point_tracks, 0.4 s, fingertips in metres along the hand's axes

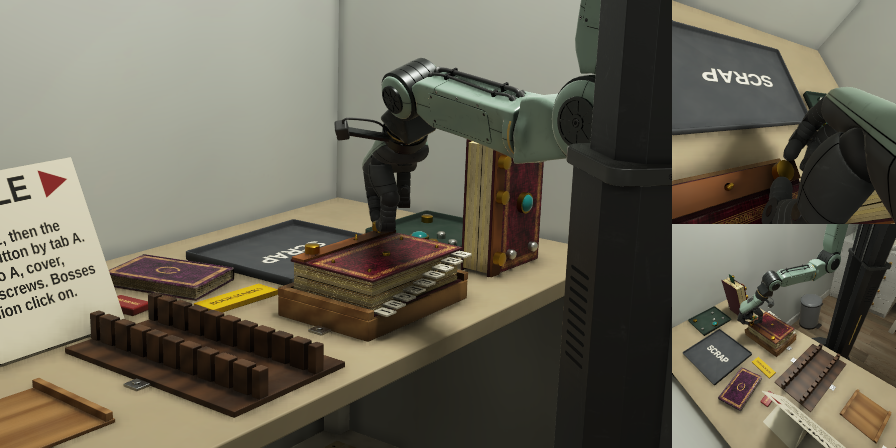R 69 8 1704, -1 97 25, -13 -25 96, 12, tips 22 34 128, 23 78 131, 8 52 89, -14 48 79. Base. Camera 535, 1 -97 -26
0: (381.7, 150.8, 1.674)
1: (381.9, 231.1, 1.689)
2: (378.4, 225.8, 1.719)
3 thumb: (0.022, 0.034, 0.128)
4 index: (0.023, 0.078, 0.131)
5 middle: (0.008, 0.052, 0.089)
6 ring: (-0.014, 0.048, 0.079)
base: (0.000, 0.000, 0.000)

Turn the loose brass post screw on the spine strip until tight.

0: (381.7, 151.6, 1.674)
1: (385.5, 231.5, 1.692)
2: (374.0, 226.6, 1.719)
